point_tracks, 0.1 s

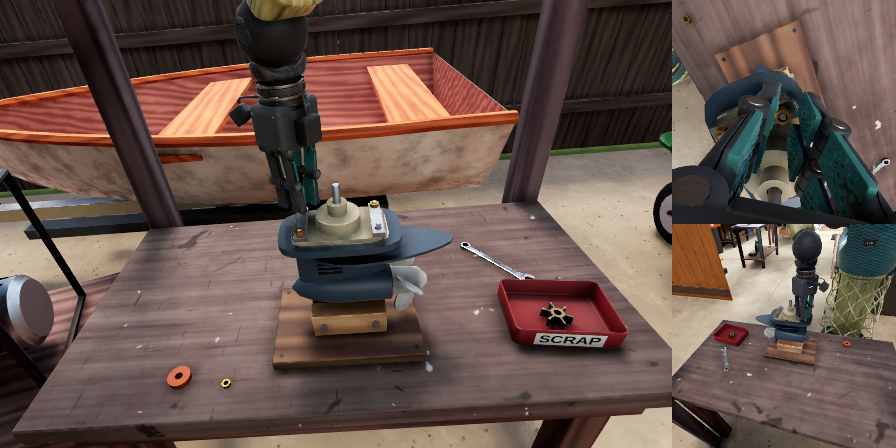R -59 -45 581, 8 82 57, 59 -50 64, 18. Base. Camera 553, -7 -82 -56
0: (285.2, 118.5, 0.513)
1: (288.8, 199.8, 0.569)
2: (304.9, 188.7, 0.593)
base: (0.000, 0.000, 0.000)

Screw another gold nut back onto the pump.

0: (285.9, 118.6, 0.513)
1: (294.4, 200.7, 0.566)
2: (300.2, 188.1, 0.597)
